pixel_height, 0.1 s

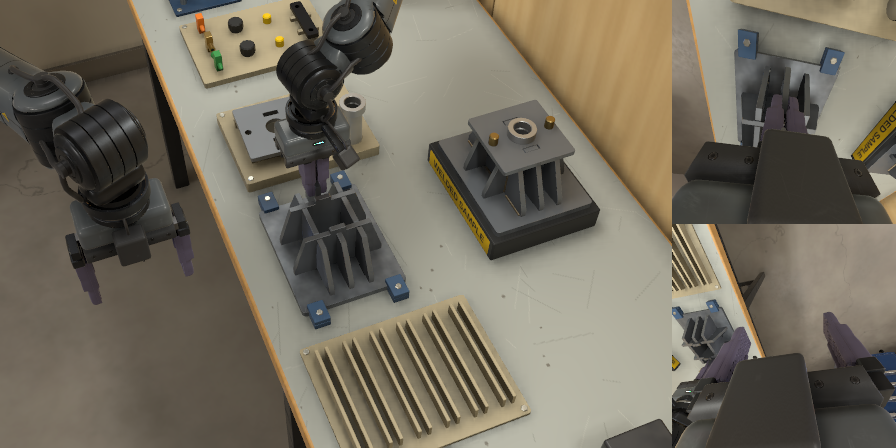R -224 824 593, 0 100 0, -93 0 -37, 94. L -37 990 877, 0 100 0, 93 0 37, 7. Base. Camera 1070, 0 78 63, 100 1 0

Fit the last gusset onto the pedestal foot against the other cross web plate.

R139274246 L314183080500500500493 B500500500
